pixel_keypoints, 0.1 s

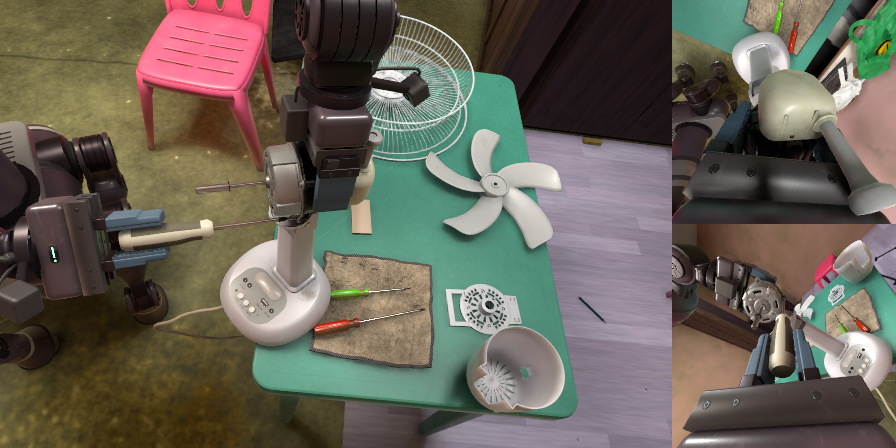R -193 11 461, 96 -13 24, 7 97 25, 25. L -17 -55 491, -14 70 70, 28 71 -65, 74. Camera 1447, 10 -51 -86

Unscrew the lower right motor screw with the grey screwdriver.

R196539502322501517324528488 L497276493489464499472391487
